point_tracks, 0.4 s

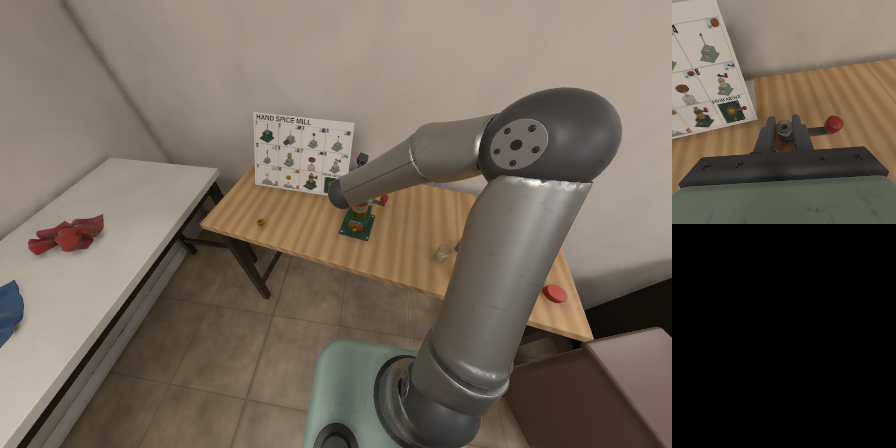R 86 -120 741, 30 -21 93, 93 29 -23, 23. Base. Head 9 51. Camera 695, 0 -63 -78
0: (352.9, 189.1, 0.629)
1: (355.0, 184.9, 0.746)
2: (367.3, 188.2, 0.736)
base: (0.000, 0.000, 0.000)
head: (0.152, 0.896)

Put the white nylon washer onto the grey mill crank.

0: (352.4, 193.8, 0.644)
1: (357.8, 189.5, 0.757)
2: (363.6, 191.0, 0.753)
